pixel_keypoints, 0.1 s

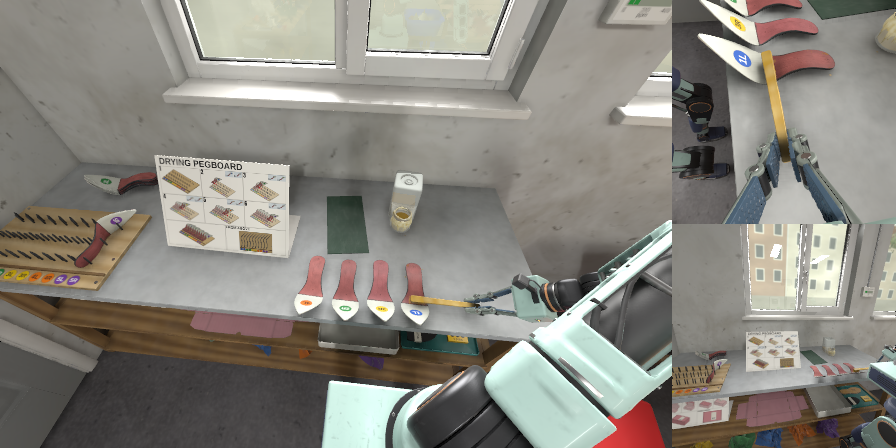R 382 226 764, -55 32 77, 12 -88 45, 13. Base. Head 6 49. Camera 757, 0 -66 -75

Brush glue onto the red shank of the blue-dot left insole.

R690615496644627500643615495 B500500500 E499500
